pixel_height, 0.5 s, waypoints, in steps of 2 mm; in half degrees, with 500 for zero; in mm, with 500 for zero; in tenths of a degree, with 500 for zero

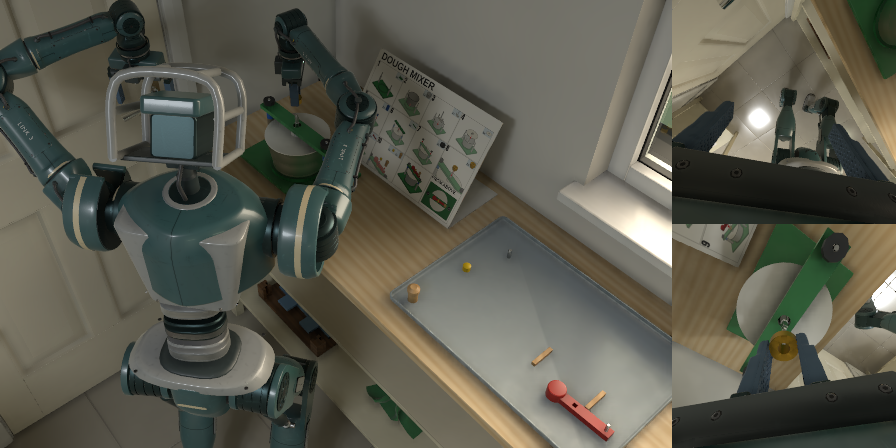R -110 1145 1527, 0 100 0, -6 0 -100, 29. L -436 1026 1360, 0 100 0, 98 0 -17, 110. Base. Camera 2203, -1 73 69, 100 1 0

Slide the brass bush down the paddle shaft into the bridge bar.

R295099524500500500471 L145099588 B500500500
